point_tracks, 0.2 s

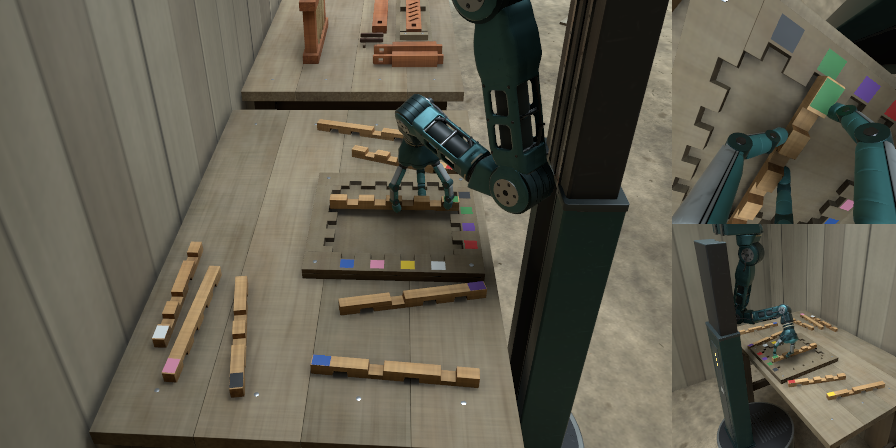R 194 -63 1498, 13 83 54, -9 55 -83, 70, tips 0 -4 150, 55 32 155, -55 32 155. Base. Camera 890, -4 -80 -60
0: (417.6, 147.7, 1.434)
1: (420.7, 185.1, 1.536)
2: (421.2, 205.7, 1.461)
3: (0.000, -0.004, 0.150)
4: (0.055, 0.032, 0.155)
5: (-0.055, 0.032, 0.155)
base: (0.000, 0.000, 0.000)

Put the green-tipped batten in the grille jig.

0: (417.2, 151.2, 1.439)
1: (420.2, 189.9, 1.535)
2: (420.6, 207.1, 1.473)
3: (0.000, 0.006, 0.145)
4: (0.048, 0.028, 0.156)
5: (-0.049, 0.029, 0.156)
